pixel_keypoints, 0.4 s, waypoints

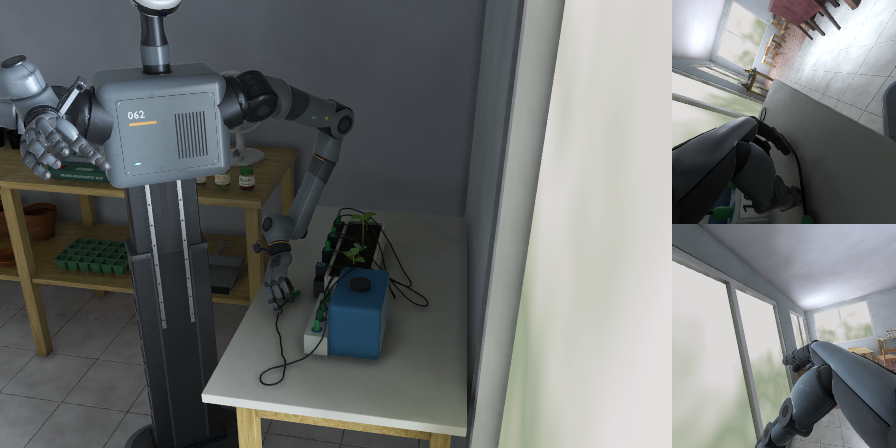R -409 -103 1050, 75 63 -20, -24 -2 -97, 96, tips 17 -13 122, 29 106 123, 6 107 125, -18 107 121. L -138 219 1816, 39 90 20, 29 -32 90, 29, tips 16 -15 123, 26 -77 125, 6 -44 75, -13 -40 67. Base. Camera 997, 1 -90 -43

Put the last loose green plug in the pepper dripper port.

R197337500 L427553505448606503437618500t502500500i500500500m500500500r500500500 B500500500
